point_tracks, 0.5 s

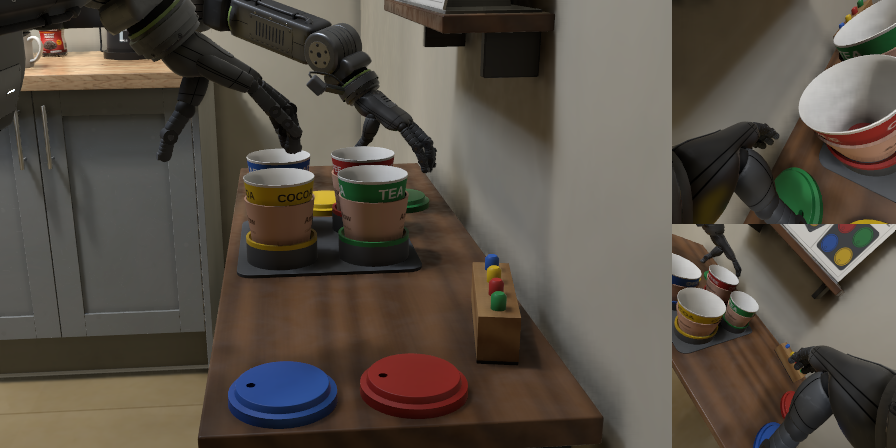R -103 -70 784, 1 95 30, 94 -11 32, 81, tips 13 -21 98, 18 99 98, 3 99 100, -10 99 97, -24 97 79. L 82 -88 1262, 2 96 29, -91 -11 41, 81, tips 13 22 97, 17 -100 98, 3 -100 99, -10 -101 96, -24 -98 78. Base. Camera 370, -1 -95 -30
0: (220.2, 21.2, 0.748)
1: (174.5, 154.8, 0.768)
2: (278.0, 145.7, 0.800)
3: (0.013, -0.021, 0.098)
4: (0.018, 0.099, 0.098)
5: (0.003, 0.099, 0.100)
6: (-0.010, 0.099, 0.097)
7: (-0.024, 0.097, 0.079)
10: (388.0, 87.8, 1.227)
11: (358.1, 163.7, 1.282)
12: (419.1, 168.7, 1.241)
13: (0.013, 0.022, 0.097)
14: (0.017, -0.100, 0.098)
15: (0.003, -0.100, 0.099)
16: (-0.010, -0.101, 0.096)
17: (-0.024, -0.098, 0.078)
base: (0.000, 0.000, 0.000)

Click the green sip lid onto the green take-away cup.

0: (220.1, 21.2, 0.748)
1: (174.4, 154.8, 0.768)
2: (277.9, 145.7, 0.800)
6: (-0.011, 0.098, 0.097)
10: (396.1, 101.8, 1.268)
11: (367.4, 174.7, 1.325)
12: (426.4, 179.9, 1.282)
13: (0.013, 0.021, 0.097)
14: (0.017, -0.099, 0.098)
15: (0.003, -0.101, 0.099)
